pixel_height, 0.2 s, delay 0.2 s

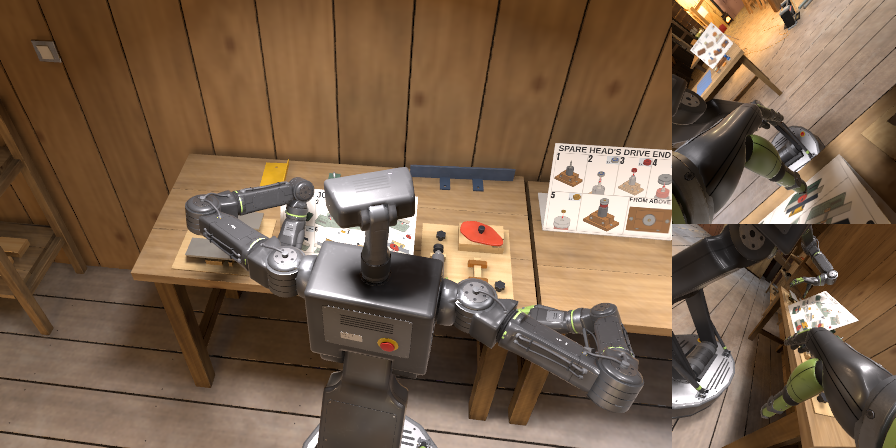R 459 1387 900, -33 94 12, -88 -35 33, 96, tips 15 -12 123, 21 106 124, 4 106 125, -13 107 122, -28 104 102. L -191 1366 1182, 0 100 1, 35 -1 94, 96, tips 15 12 123, 21 -106 124, 4 -106 125, -13 -107 122, -28 -104 102. Base. Camera 1501, -2 72 70, 100 3 0

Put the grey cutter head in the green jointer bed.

R523337114t500500500i500500500m500500500r500500500l500500500 L287257135 B513510507
